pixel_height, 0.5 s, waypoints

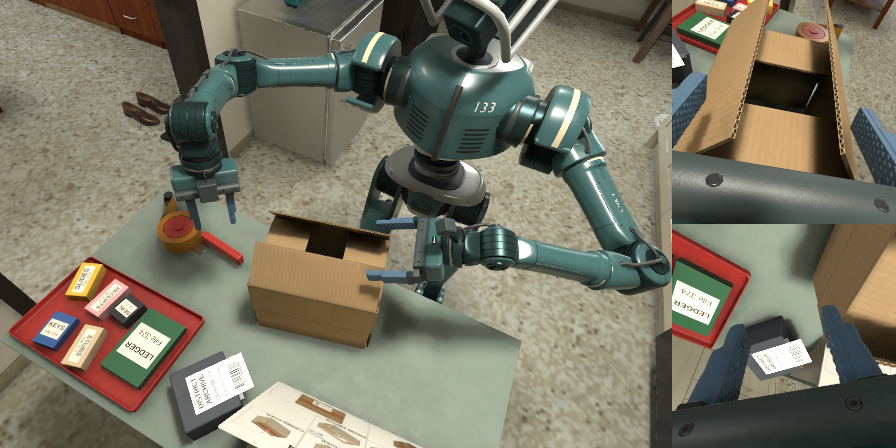R -202 614 483, 2 98 -17, 95 4 31, 55. L 116 615 427, -92 35 20, 21 1 98, 110. Base. Camera 893, 4 79 62, 100 -6 0

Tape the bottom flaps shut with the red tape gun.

R201213192510453506500 L374264230500500500457 B500500500
